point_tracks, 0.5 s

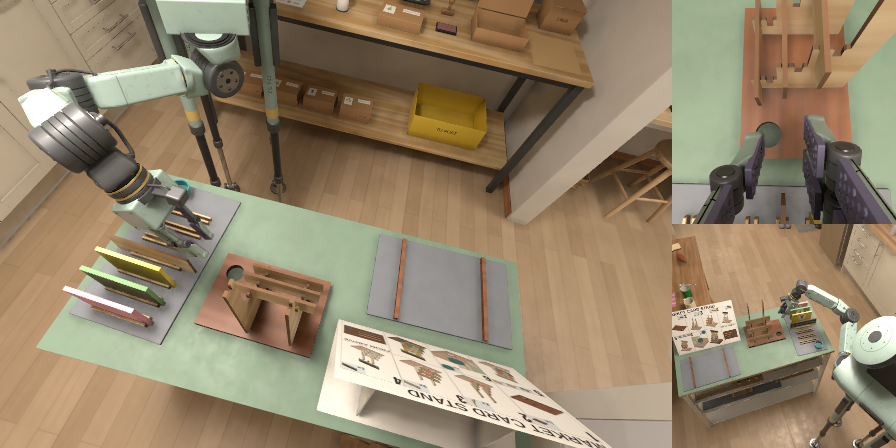R -259 32 596, 34 59 73, -26 81 -53, 28. Base. Camera 762, 10 -51 -85
0: (148.5, 199.1, 0.509)
1: (203.9, 229.6, 0.609)
2: (191.4, 250.8, 0.584)
base: (0.000, 0.000, 0.000)

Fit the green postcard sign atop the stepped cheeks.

0: (88.2, 194.1, 0.559)
1: (157.3, 221.7, 0.642)
2: (143.5, 241.6, 0.617)
